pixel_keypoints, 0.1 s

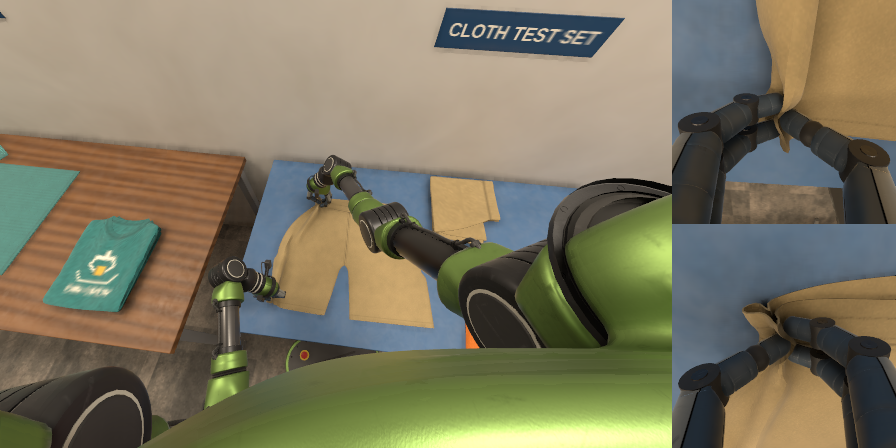R -66 -90 1058, 0 47 88, 99 11 -5, 0, tips 0 -4 140, 12 8 144, -12 8 144. L -217 243 864, 0 47 88, 99 11 -6, 0, tips 0 5 140, 12 -8 144, -12 -9 144. Base. Head -15 62. Camera 1714, 0 -47 -88

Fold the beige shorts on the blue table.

R482439492481465492486466492t500517491i500482491m500482491 L427590473439603476433602476t500482490i500518492m500518492 B500500500
